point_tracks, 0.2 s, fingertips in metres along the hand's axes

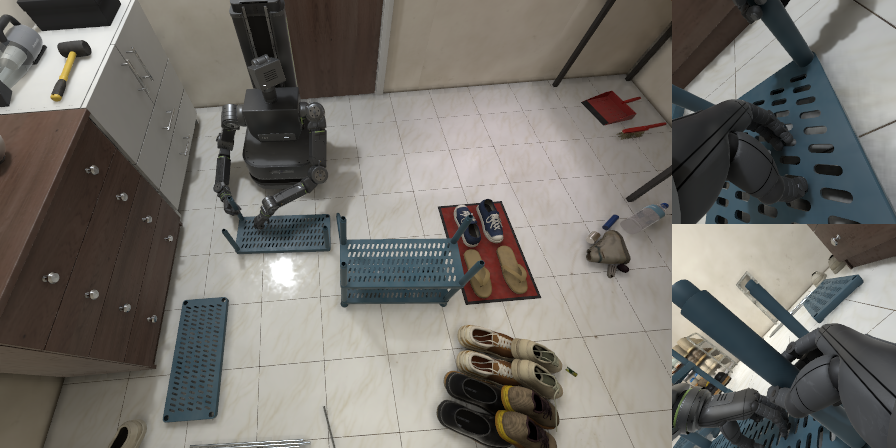R -530 -73 1691, 93 31 -21, -37 82 -44, 3, tips 13 29 103, 22 46 104, 4 43 104, -8 37 48, -18 34 44. L -405 3 1742, 14 45 88, 94 -34 2, 38, tips 12 -14 104, 20 -64 105, 5 -65 105, -8 -34 55, -18 -32 50. Base. Camera 1559, -3 -49 -87
0: (219.0, 203.0, 1.716)
1: (238.8, 207.9, 1.696)
2: (236.6, 211.2, 1.686)
3 thumb: (0.013, 0.029, 0.103)
4 index: (0.022, 0.046, 0.104)
5 middle: (0.004, 0.043, 0.104)
6 ring: (-0.008, 0.037, 0.048)
7 little: (-0.018, 0.034, 0.044)
10: (254.9, 213.3, 1.636)
11: (267.7, 221.8, 1.742)
12: (257.9, 225.3, 1.741)
13 thumb: (0.012, -0.014, 0.104)
14 index: (0.020, -0.064, 0.105)
15 middle: (0.005, -0.065, 0.105)
16 ring: (-0.008, -0.034, 0.055)
17 little: (-0.018, -0.032, 0.050)
base: (0.000, 0.000, 0.000)

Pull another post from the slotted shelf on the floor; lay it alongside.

0: (217.7, 201.1, 1.699)
1: (237.5, 206.2, 1.678)
2: (235.6, 209.2, 1.669)
3 thumb: (0.018, 0.062, 0.086)
4 index: (0.016, 0.029, 0.096)
5 middle: (0.004, 0.031, 0.096)
6 ring: (-0.009, 0.036, 0.047)
7 little: (-0.018, 0.035, 0.043)
10: (255.2, 214.0, 1.644)
11: (267.8, 222.5, 1.751)
12: (258.1, 225.9, 1.749)
13 thumb: (0.012, -0.013, 0.104)
16 ring: (-0.009, -0.034, 0.055)
17 little: (-0.017, -0.033, 0.049)
